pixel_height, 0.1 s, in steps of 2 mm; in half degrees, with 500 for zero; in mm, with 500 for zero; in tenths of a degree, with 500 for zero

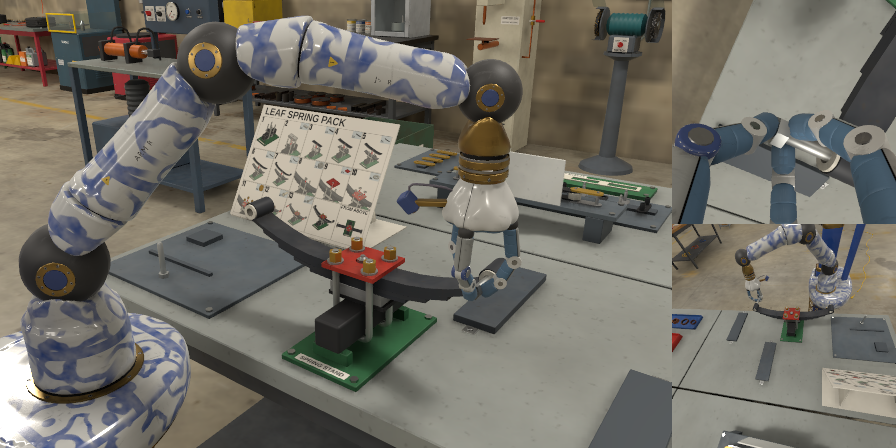R 175 381 717, 0 100 0, 59 0 81, 9, tips 0 -13 146, 10 6 145, -12 6 145. Base. Camera 1441, -1 38 93, 100 2 0

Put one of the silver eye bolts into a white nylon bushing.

R478281530500500500491t500518490i483487487m518487487 B500500500
